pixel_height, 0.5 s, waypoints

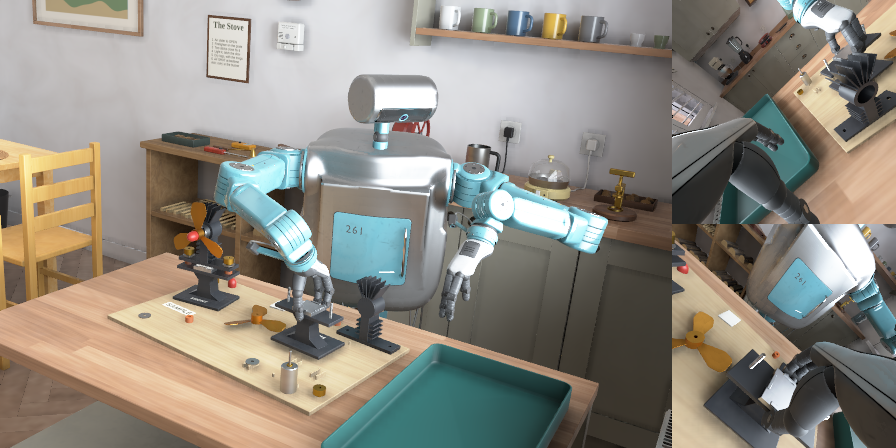R -11 612 1390, 0 100 -1, 58 0 81, 46, tips 15 16 124, 21 76 125, 4 77 125. L 295 577 1393, 0 100 0, 51 0 86, 96, tips 15 12 123, 21 -106 124, 4 -106 125. Base. Camera 707, 2 29 96, 100 -7 0

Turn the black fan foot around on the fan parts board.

R308313085500500500486t500509499i500495500m500497500 L455303130 B500500500
